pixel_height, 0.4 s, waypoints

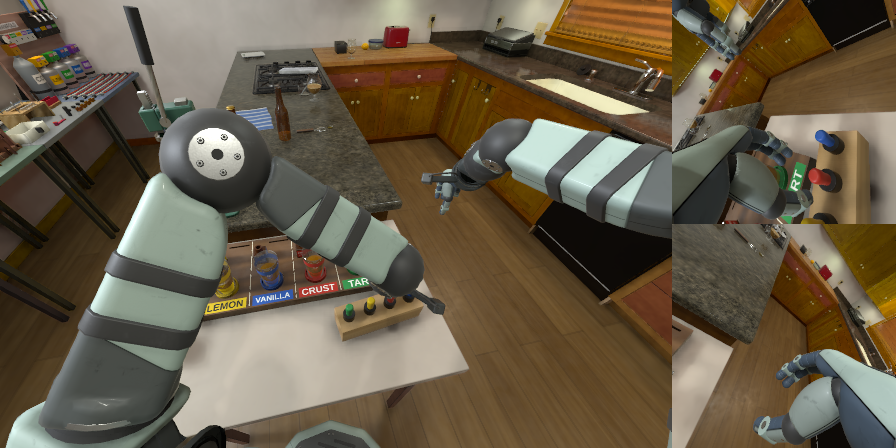R 257 391 457, -1 100 0, 22 0 98, 46, tips 12 10 104, 20 68 106, 6 68 106, -9 34 55. L 126 494 294, 0 100 0, -35 0 -94, 41, tips 13 -13 104, 20 -66 105, 5 -66 105, -8 -34 55. Base. Camera 641, 0 71 70, 100 0 0

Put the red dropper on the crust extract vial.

R440201251500500500500t500500500i500501500m500500500r500500500 L394287136500498500499t500500500i500500500m501500500r500500500 B500500500
